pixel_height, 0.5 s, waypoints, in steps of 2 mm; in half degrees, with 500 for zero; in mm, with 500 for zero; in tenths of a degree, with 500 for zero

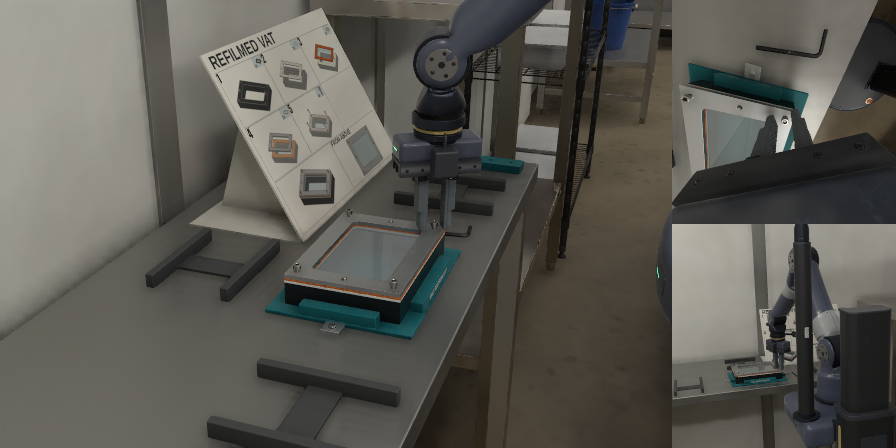R 130 462 1060, 0 100 0, 98 0 18, 22. Base. Camera 1382, 0 40 91, 100 1 0

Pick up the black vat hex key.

R439196475493513506501 B500500500
